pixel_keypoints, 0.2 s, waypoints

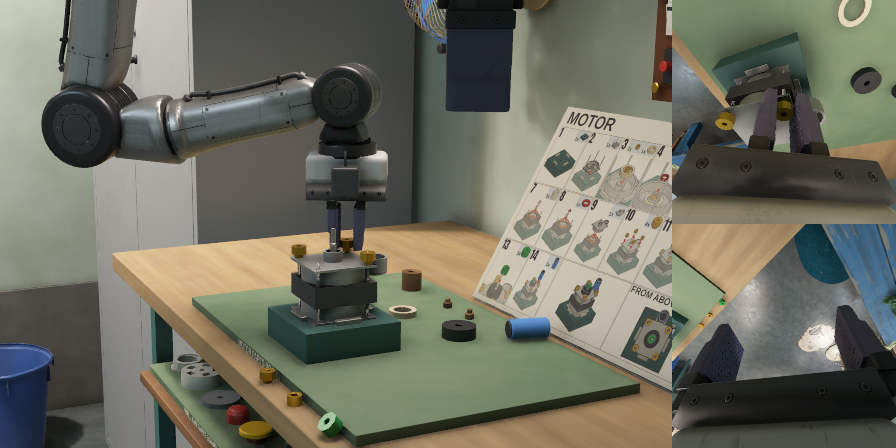R 93 -92 705, 0 98 21, -10 21 -97, 94. L 13 17 1289, 0 98 21, 100 2 -7, 17. Base. Camera 418, 0 -98 -21

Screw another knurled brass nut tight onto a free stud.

R644086499 L510373500521523495501519505
